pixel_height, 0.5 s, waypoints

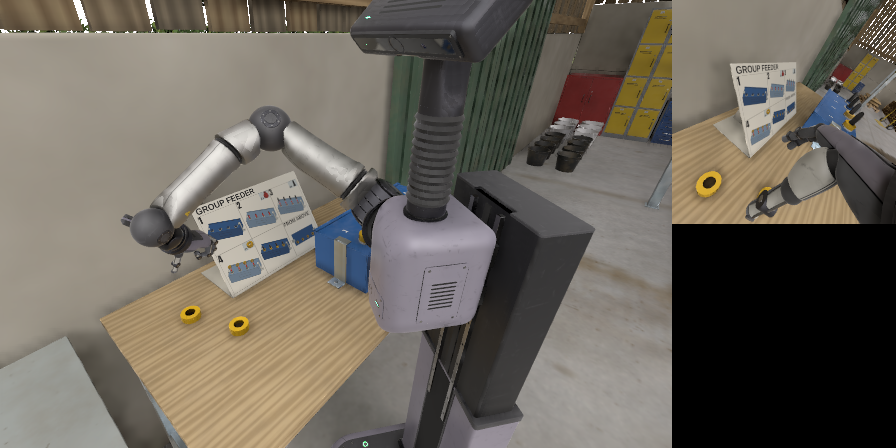R -341 457 625, -31 93 21, 56 1 83, 81, tips 12 -8 104, 20 86 105, 5 86 105, -8 34 55. Base. Camera 713, 0 50 86, 100 0 0

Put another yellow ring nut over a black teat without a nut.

R190285119501435501500t500500500i500500500r500500500 B500500500
